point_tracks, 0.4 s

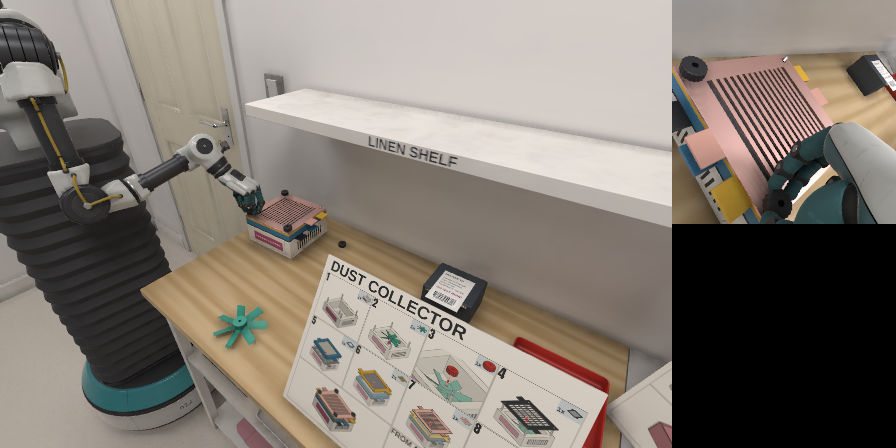R -265 -46 1035, 1 84 55, 99 7 -12, 17, tips 17 31 123, 24 63 125, 6 64 124, -9 40 64, -21 39 58. Base. Camera 647, -1 -83 -55
0: (243.1, 172.5, 0.970)
1: (243.4, 207.8, 1.038)
2: (254.9, 208.6, 1.033)
3: (0.017, 0.031, 0.123)
4: (0.024, 0.063, 0.125)
5: (0.006, 0.064, 0.124)
6: (-0.009, 0.040, 0.064)
7: (-0.021, 0.039, 0.058)
base: (0.000, 0.000, 0.000)

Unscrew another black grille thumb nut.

0: (242.6, 172.6, 0.967)
1: (245.9, 209.5, 1.027)
2: (251.9, 207.1, 1.039)
3: (0.017, 0.052, 0.116)
4: (0.022, 0.051, 0.121)
5: (0.006, 0.053, 0.121)
6: (-0.010, 0.040, 0.060)
7: (-0.020, 0.040, 0.055)
